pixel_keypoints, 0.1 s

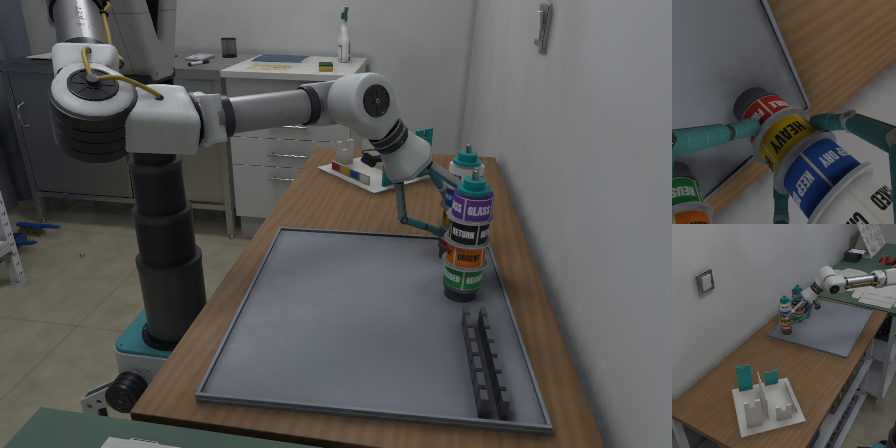R 212 -10 924, 59 60 54, 72 -69 -2, 56, tips 0 -32 198, 32 15 199, -32 15 199. Base. Camera 466, 1 -91 -42

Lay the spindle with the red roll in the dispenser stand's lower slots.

R582426501604506501627475501t500532489i455478482m546477481 B500500500
